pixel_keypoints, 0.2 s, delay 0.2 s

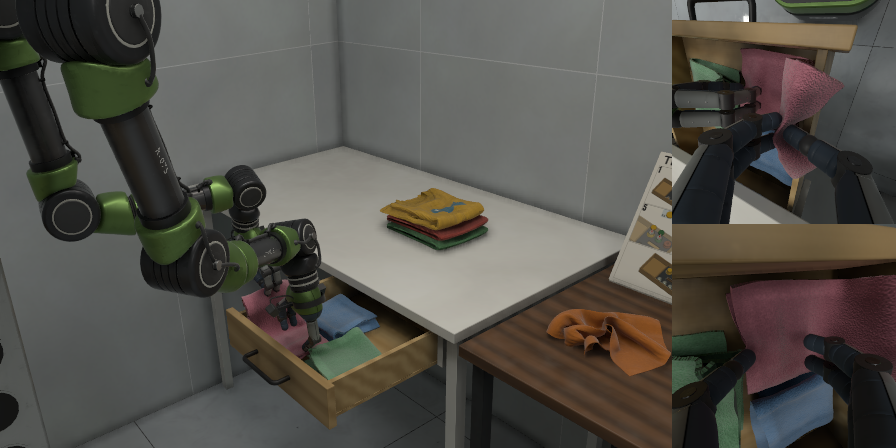R -83 230 1432, -18 70 70, -58 -65 50, 48, tips 0 -37 147, 12 27 147, -12 28 147. L -148 141 1484, 36 93 9, -53 12 84, 1, tips 0 8 142, 12 -10 146, -12 -11 146. Base. Camera 1479, -5 -92 -38

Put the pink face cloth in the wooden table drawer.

R473582464472650471458618467t500510498i500499500m500498500 L412518500430594498433593502t500484492i500516492m500516493
